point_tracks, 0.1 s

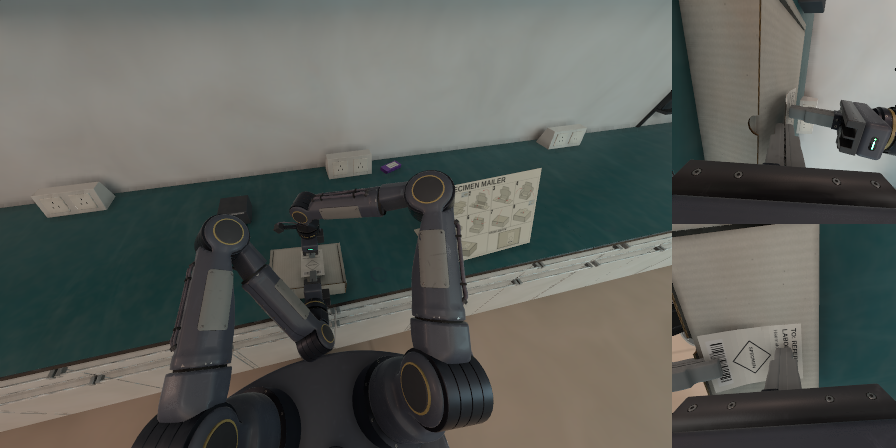R -84 104 775, 0 66 75, -13 -74 66, 0. L -72 164 714, -11 -49 87, -4 -87 -49, 0. Base. Camera 741, 0 -66 -75
0: (307.7, 230.9, 0.685)
1: (311.0, 255.4, 0.769)
2: (310.7, 250.6, 0.782)
10: (313.4, 304.5, 0.611)
11: (312.0, 271.9, 0.709)
12: (312.6, 276.7, 0.719)
base: (0.000, 0.000, 0.000)

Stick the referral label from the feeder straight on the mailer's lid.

0: (307.9, 231.8, 0.689)
1: (311.2, 256.1, 0.772)
2: (310.9, 251.3, 0.785)
10: (313.4, 304.4, 0.609)
11: (311.8, 269.7, 0.704)
12: (312.8, 278.5, 0.722)
